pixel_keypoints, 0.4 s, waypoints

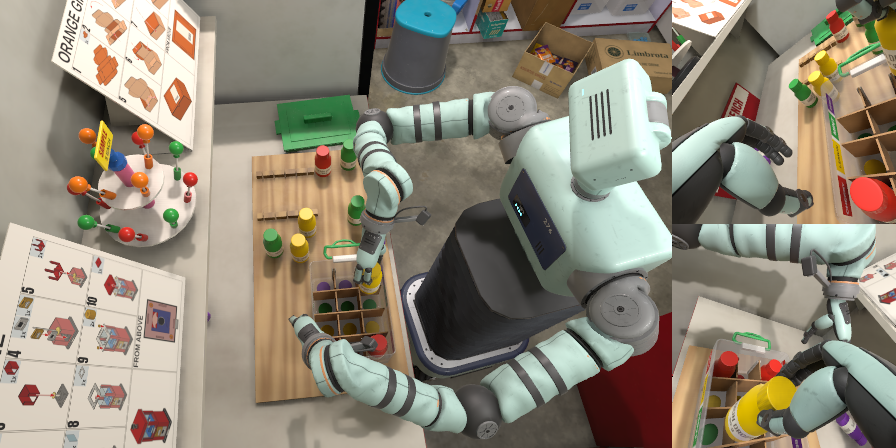R 76 98 903, 12 50 86, -52 76 -38, 30, tips 13 17 104, 18 60 105, 3 60 105. L -52 231 883, -2 44 90, 62 71 -34, 40, tips 12 -13 105, 18 -65 106, 4 -66 105. Base. Camera 1109, 1 -44 -90

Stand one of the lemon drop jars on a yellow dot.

R542584477548606478541629483t501511498i500494499m500495498 L471648500483686499464649501t500501500i500500500m500500500 B500500500
